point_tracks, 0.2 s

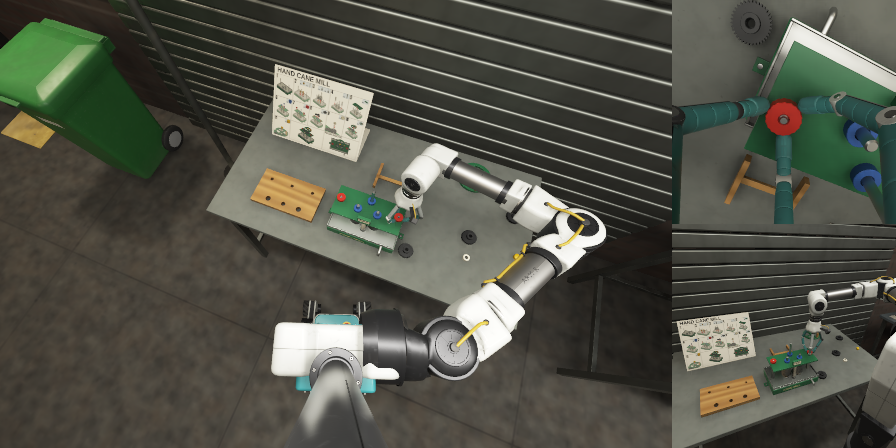R 224 -24 1058, 1 36 93, -90 -41 16, 30, tips 0 -21 199, 18 11 199, -19 11 199. Base. Camera 1147, 0 -36 -93
0: (404.9, 201.9, 0.946)
1: (404.3, 219.1, 1.054)
2: (391.2, 213.5, 1.062)
3: (0.000, -0.021, 0.199)
4: (0.018, 0.011, 0.199)
5: (-0.019, 0.011, 0.199)
base: (0.000, 0.000, 0.000)

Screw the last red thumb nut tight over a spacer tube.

0: (405.0, 201.9, 0.946)
1: (405.5, 216.6, 1.058)
2: (389.9, 215.9, 1.059)
3: (0.000, -0.025, 0.199)
4: (0.021, 0.013, 0.199)
5: (-0.022, 0.012, 0.199)
